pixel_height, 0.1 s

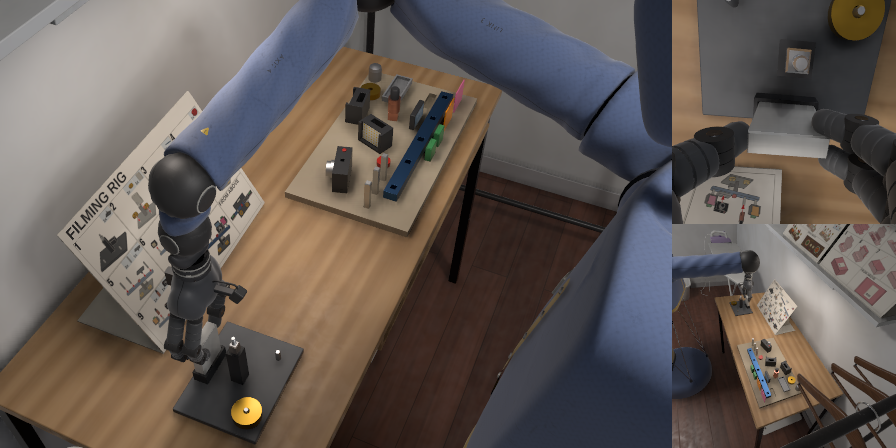R -222 1047 711, -2 100 -1, -36 -2 -93, 48, tips 0 -36 176, 15 30 177, -15 39 178. Base. Camera 1156, 0 73 68, 100 0 0

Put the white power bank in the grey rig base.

R205335104500500500485t500517495i500495499m500479494 B500500500
